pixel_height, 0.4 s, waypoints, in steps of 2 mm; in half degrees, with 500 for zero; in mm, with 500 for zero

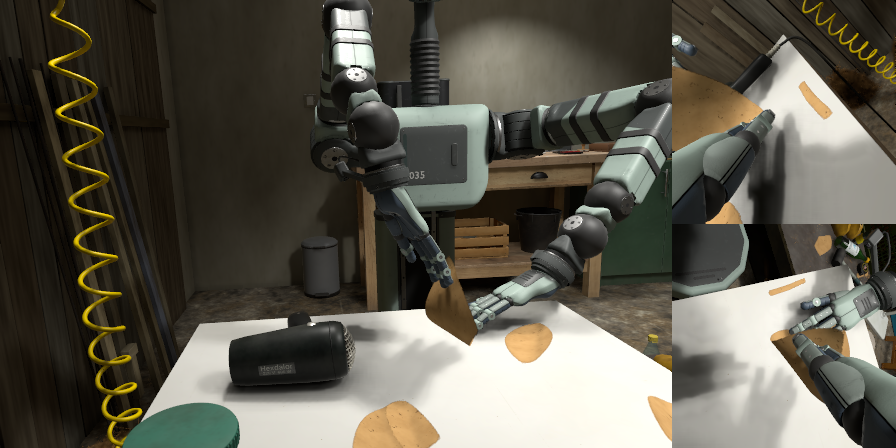R 61 193 639, -40 86 -32, 86 47 21, 25, tips 47 87 63, 22 120 81, 4 128 85, -15 122 82. L 251 330 702, -19 98 -7, 94 20 26, 25, tips 46 -87 63, 23 -121 81, 3 -129 85, -15 -122 82. Camera 1064, -1 19 98, 100 5 0

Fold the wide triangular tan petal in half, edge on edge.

R393266438500500500501t500500500i500500500m500501500r500500500 L506341363502500495485t500500500i499500500m500518516r500499500
